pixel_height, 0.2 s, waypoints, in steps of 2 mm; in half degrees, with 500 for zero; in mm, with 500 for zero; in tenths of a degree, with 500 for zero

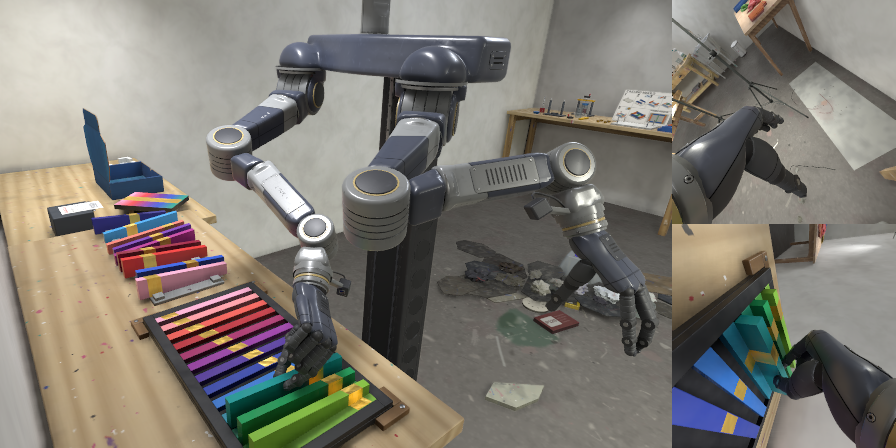R -62 464 509, -57 68 -46, 62 -1 -78, 2, tips 15 35 124, 16 59 125, 7 45 63, -10 42 56, -22 42 51. L 392 372 534, -6 100 1, -60 -4 80, 96, tips 15 12 123, 21 -106 124, 4 -106 125, -13 -107 122, -28 -104 102. Base. Camera 1371, 1 38 92, 100 -3 0

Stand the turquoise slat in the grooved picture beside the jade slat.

R285379451500500500498t501511497i501489497m500500500r500500500l501499500 L589323500 B500500500
